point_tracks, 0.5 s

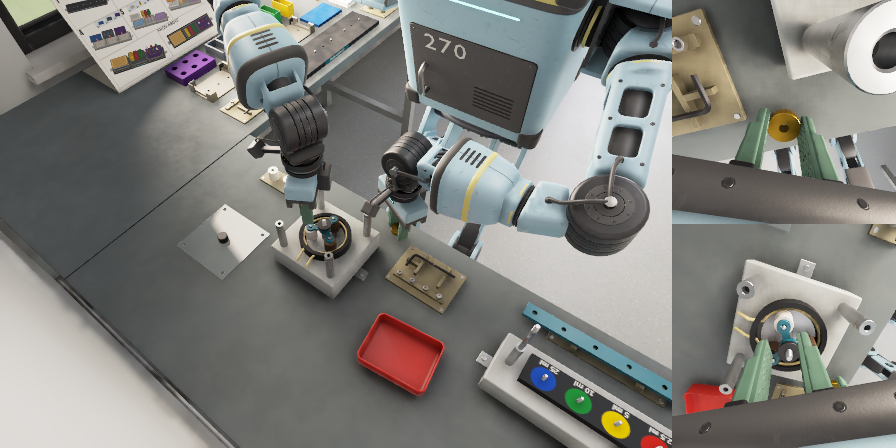R -50 -26 821, 3 60 80, 13 -80 59, 26. L 132 9 929, 3 60 80, -42 -72 55, 28. Base. Camera 781, -3 -60 -80
0: (302.7, 164.3, 0.725)
1: (306.3, 219.1, 0.808)
2: (310.4, 200.0, 0.835)
10: (402.1, 190.0, 0.833)
11: (391.4, 219.0, 0.943)
12: (402.8, 235.5, 0.916)
base: (0.000, 0.000, 0.000)

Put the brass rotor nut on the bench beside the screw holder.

0: (304.0, 175.5, 0.747)
1: (307.3, 227.7, 0.829)
2: (311.4, 208.8, 0.856)
10: (401.7, 192.0, 0.837)
11: (394.4, 225.4, 0.939)
12: (399.1, 232.2, 0.928)
